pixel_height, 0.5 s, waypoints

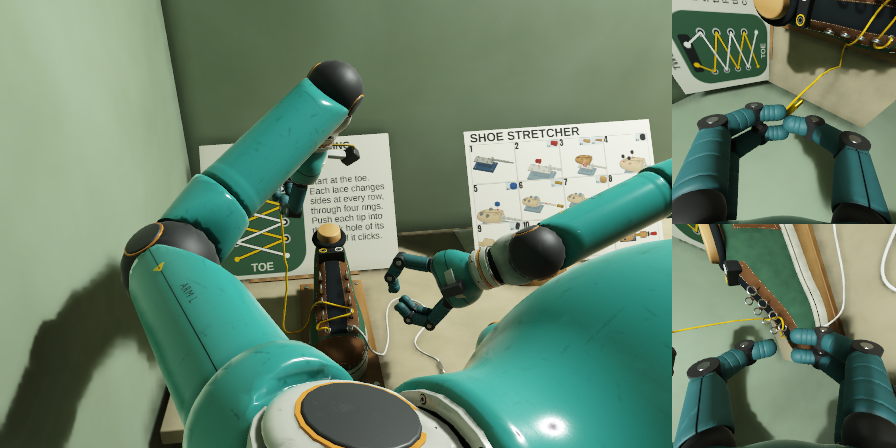R 69 484 723, -79 50 35, 45 86 -23, 13, tips 0 -16 130, 12 14 131, -12 14 131. L -101 332 780, -39 81 44, 14 52 -84, 0, tips 0 8 129, 12 -6 130, -12 -2 130. Base. Camera 613, -2 44 90, 100 5 0

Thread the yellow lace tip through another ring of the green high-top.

R393297129t500500501i500500500m500500500 L290260181496455462501t500497498i500503499m500501499 B500500500
